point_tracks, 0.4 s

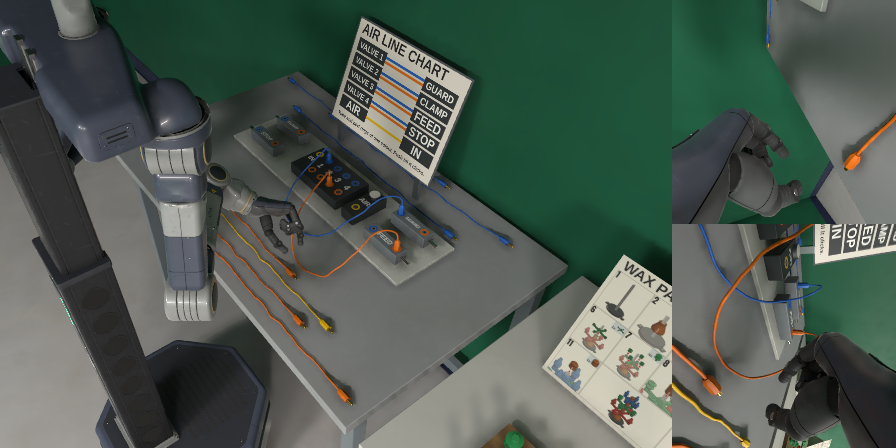R -104 48 1424, 43 90 7, 81 -42 42, 15, tips 15 25 124, 15 68 125, 6 43 74, -10 40 66, -21 39 60. L -525 -345 1809, -47 5 88, -79 41 -45, 16, tips 15 -25 124, 15 -69 125, 7 -43 74, -10 -40 66, -21 -39 60. Base. Camera 1980, 1 -72 -70
0: (268.7, 197.3, 1.416)
1: (284.6, 246.5, 1.417)
2: (297.1, 240.1, 1.432)
3: (0.015, 0.025, 0.124)
4: (0.015, 0.068, 0.125)
5: (0.006, 0.043, 0.074)
6: (-0.010, 0.040, 0.066)
7: (-0.021, 0.039, 0.060)
10: (168.9, 98.7, 1.703)
11: (154.2, 110.0, 1.801)
12: (165.3, 106.0, 1.817)
13: (0.015, -0.025, 0.124)
14: (0.015, -0.069, 0.125)
15: (0.007, -0.043, 0.074)
16: (-0.010, -0.040, 0.066)
17: (-0.021, -0.039, 0.060)
base: (0.000, 0.000, 0.000)

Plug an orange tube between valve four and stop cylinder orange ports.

0: (263.0, 211.4, 1.458)
1: (280.5, 258.2, 1.443)
2: (292.8, 251.8, 1.458)
5: (0.006, 0.044, 0.074)
7: (-0.021, 0.039, 0.059)
10: (169.5, 115.4, 1.741)
11: (153.6, 121.4, 1.837)
12: (164.5, 117.6, 1.853)
14: (0.015, -0.069, 0.126)
15: (0.006, -0.043, 0.074)
16: (-0.010, -0.041, 0.065)
